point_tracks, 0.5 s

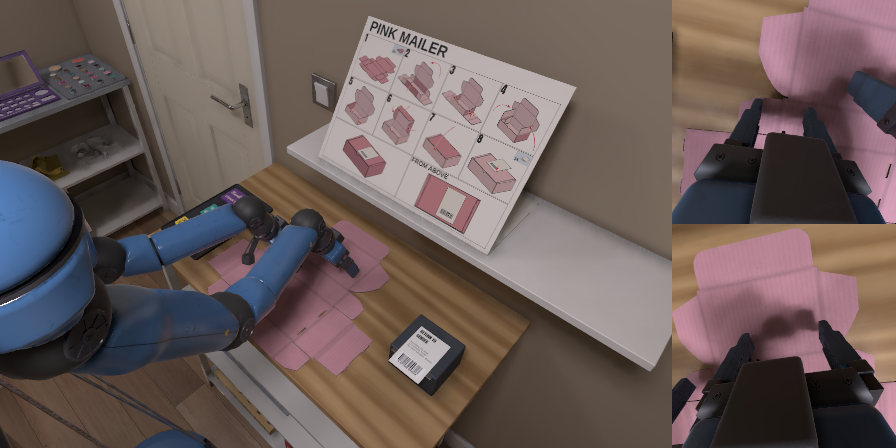R 8 97 1225, 31 42 85, 73 47 -50, 94. L -130 66 1271, 31 42 86, 72 48 -50, 60. Base. Camera 1808, 0 -72 -70
0: (322.4, 242.6, 1.123)
1: (322.4, 249.3, 1.254)
2: (354.5, 271.9, 1.197)
10: (267.4, 229.4, 1.169)
11: (296.8, 255.1, 1.252)
12: (276.8, 240.0, 1.291)
base: (0.000, 0.000, 0.000)

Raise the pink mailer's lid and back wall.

0: (322.6, 249.7, 1.138)
1: (322.5, 255.3, 1.268)
2: (354.3, 278.0, 1.212)
10: (267.2, 235.1, 1.175)
11: (296.7, 260.2, 1.258)
12: (276.8, 245.1, 1.298)
